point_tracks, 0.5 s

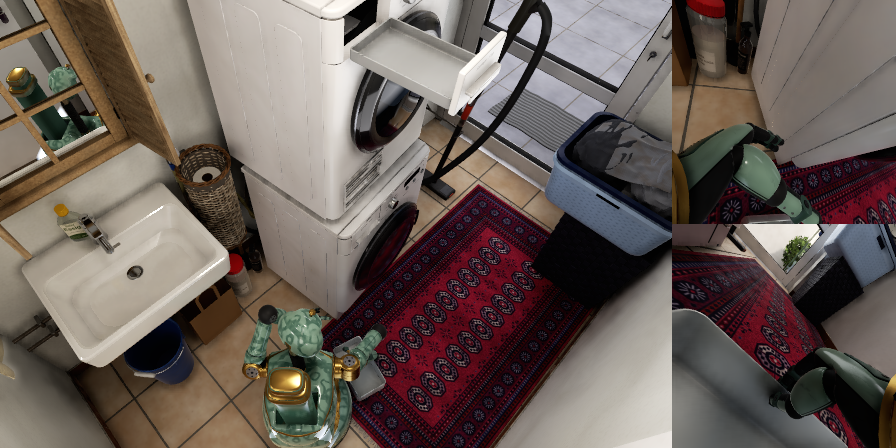R 175 648 2199, 15 49 86, 90 -42 8, 0, tips 12 32 104, 17 42 105, 3 44 105. L -58 405 2055, 85 -2 52, 51 21 -83, 81, tips 13 10 103, 18 -89 104, 3 -90 105. Camera 2267, 0 -55 -83
0: (369.3, 351.5, 2.096)
1: (369.6, 358.7, 2.198)
2: (373.3, 356.8, 2.200)
3: (0.012, 0.032, 0.104)
4: (0.017, 0.042, 0.105)
5: (0.003, 0.044, 0.105)
10: (298.2, 316.6, 1.993)
11: (327.7, 317.4, 2.014)
12: (316.7, 309.0, 2.097)
13: (0.013, 0.010, 0.103)
14: (0.018, -0.089, 0.104)
15: (0.003, -0.090, 0.105)

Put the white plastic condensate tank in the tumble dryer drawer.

0: (372.7, 349.1, 2.095)
1: (372.9, 356.4, 2.197)
2: (376.6, 354.6, 2.199)
3: (0.015, 0.052, 0.095)
4: (0.016, 0.028, 0.099)
5: (0.003, 0.037, 0.101)
10: (298.2, 316.5, 1.993)
11: (327.7, 317.4, 2.014)
12: (316.7, 309.0, 2.098)
